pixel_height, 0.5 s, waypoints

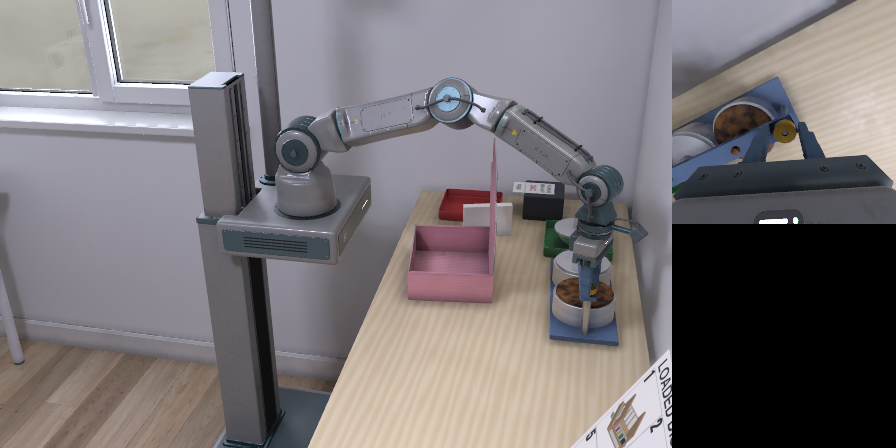R 488 826 1381, 0 100 -1, -58 -1 -81, 40. Base. Camera 958, -2 43 90, 100 5 0

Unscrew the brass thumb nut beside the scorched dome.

R588285131500498500500 B500500500
